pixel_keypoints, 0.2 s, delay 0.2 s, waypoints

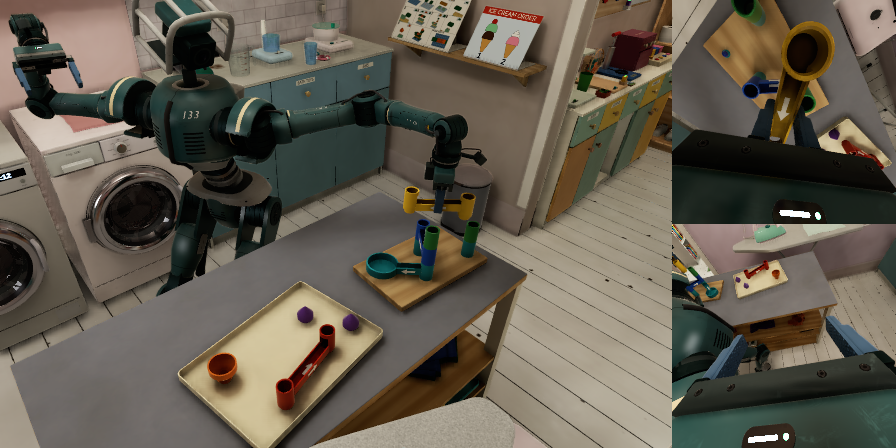R -733 -359 1225, 50 84 -22, -77 32 -55, 110. L 264 -50 1217, -1 82 57, -19 56 -81, 26. Base. Camera 889, 1 -82 -57

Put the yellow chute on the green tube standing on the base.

R203241500 L629423536622485543621479525 B500500500
